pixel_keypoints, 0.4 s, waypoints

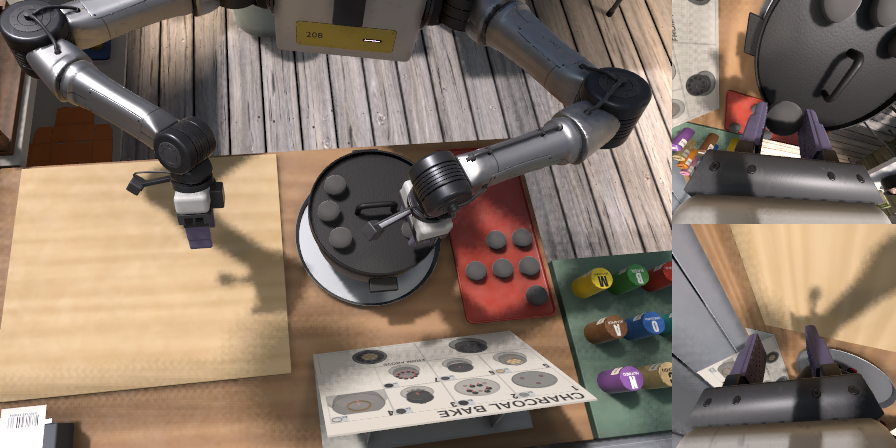R -241 13 922, 0 80 59, -11 -59 80, 50. L 140 5 902, -6 36 93, -28 -90 33, 40. Base. Camera 1075, 6 -37 -93

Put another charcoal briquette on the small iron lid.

R355424501 L544496540533513534537551537 B500500500
